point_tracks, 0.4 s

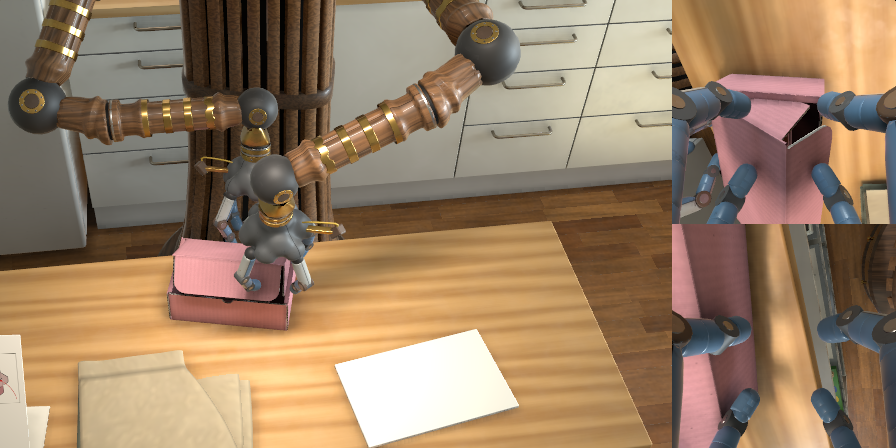R -172 21 2018, -7 86 50, 75 -29 59, 85, tips 0 -52 179, 52 0 179, 0 52 178, -50 2 179. L -110 81 1829, -4 55 84, 64 65 -40, 85, tips 0 53 179, 52 0 179, 0 -52 179, -52 1 179. Base. Camera 2365, 5 -70 -71
0: (253.7, 182.0, 1.958)
1: (231.7, 240.4, 1.987)
2: (272.1, 225.7, 2.049)
3: (0.000, -0.052, 0.179)
4: (0.052, 0.000, 0.179)
5: (0.000, 0.052, 0.178)
6: (-0.050, 0.002, 0.179)
10: (275.5, 231.8, 1.729)
11: (293.9, 285.0, 1.808)
12: (259.6, 247.7, 1.850)
13: (0.000, 0.053, 0.179)
14: (0.052, 0.000, 0.179)
15: (0.000, -0.052, 0.179)
16: (-0.052, 0.001, 0.179)
base: (0.000, 0.000, 0.000)

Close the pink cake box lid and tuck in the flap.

0: (253.4, 182.7, 1.956)
1: (231.3, 241.0, 1.986)
2: (271.7, 226.3, 2.047)
4: (0.052, 0.000, 0.178)
5: (0.000, 0.051, 0.178)
6: (-0.054, -0.002, 0.178)
10: (276.1, 234.6, 1.737)
11: (295.1, 284.4, 1.822)
12: (260.9, 245.9, 1.860)
15: (0.000, -0.053, 0.179)
16: (-0.049, 0.000, 0.179)
